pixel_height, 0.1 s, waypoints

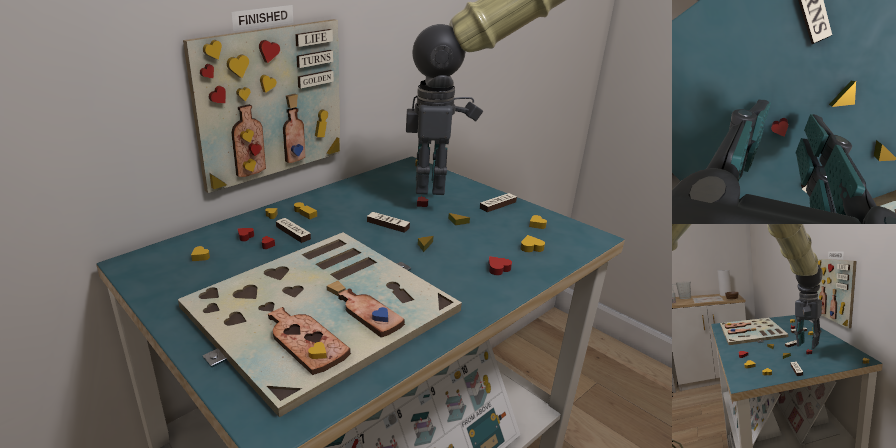R 167 422 953, 0 100 0, -12 0 -99, 42. Base. Camera 477, -1 47 88, 100 2 0

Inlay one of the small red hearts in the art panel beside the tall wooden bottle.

R429182045501500500500 B500500500
